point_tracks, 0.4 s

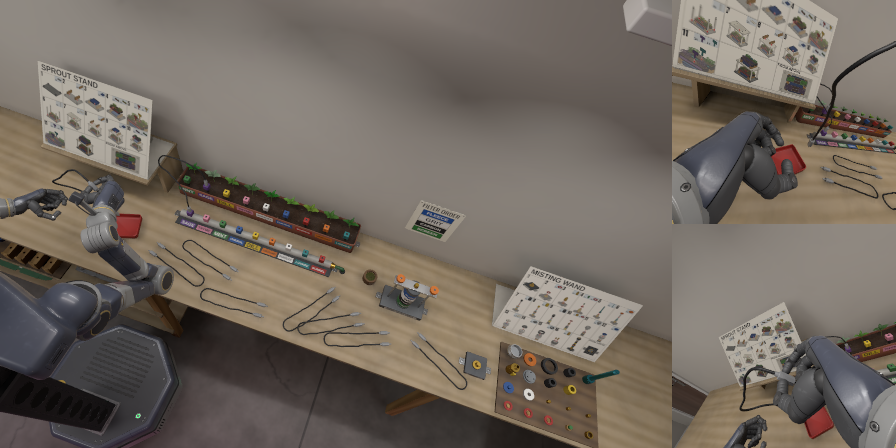R -708 -112 1163, -82 -29 49, 54 -68 50, 2, tips 18 34 106, 18 57 108, 7 46 62, -10 43 55, -22 42 51. L -919 -48 1360, 75 43 49, -14 84 -53, 12, tips 18 -27 107, 17 -66 108, 7 -44 74, -10 -41 66, -22 -39 60. Base. Camera 1471, 15 -51 -85
0: (113.5, 194.7, 1.104)
1: (87.5, 186.6, 1.158)
2: (93.9, 181.8, 1.169)
3: (0.018, 0.034, 0.106)
4: (0.018, 0.057, 0.108)
5: (0.007, 0.046, 0.062)
6: (-0.010, 0.043, 0.055)
7: (-0.022, 0.042, 0.051)
10: (23.5, 192.1, 1.300)
11: (61.4, 212.8, 1.351)
12: (66.1, 205.0, 1.368)
13: (0.018, -0.027, 0.107)
14: (0.017, -0.066, 0.108)
15: (0.007, -0.044, 0.074)
16: (-0.010, -0.041, 0.066)
17: (-0.022, -0.039, 0.060)
base: (0.000, 0.000, 0.000)

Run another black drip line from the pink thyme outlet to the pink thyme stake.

0: (113.5, 194.7, 1.104)
1: (87.8, 186.4, 1.158)
2: (93.5, 182.0, 1.168)
3: (0.020, 0.049, 0.098)
4: (0.021, 0.042, 0.098)
5: (0.007, 0.045, 0.063)
6: (-0.010, 0.043, 0.056)
7: (-0.022, 0.042, 0.052)
10: (42.6, 193.6, 1.346)
11: (77.5, 214.1, 1.382)
12: (83.4, 205.0, 1.401)
13: (0.017, -0.023, 0.107)
14: (0.016, -0.070, 0.108)
17: (-0.021, -0.039, 0.059)
